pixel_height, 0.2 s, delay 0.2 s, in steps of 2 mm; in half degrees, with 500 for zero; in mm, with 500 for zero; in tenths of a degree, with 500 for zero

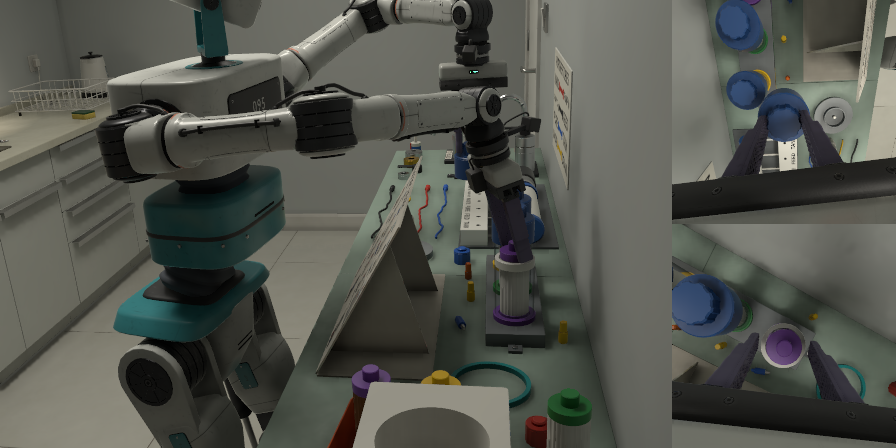R 277 482 1187, 25 97 4, 15 0 -99, 72. L 253 367 1455, 0 100 0, -100 0 9, 47. Base. Camera 1444, -2 33 94, 100 7 0

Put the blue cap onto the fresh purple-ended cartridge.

R500217511500500500500 L474146539500500500487 B500500500
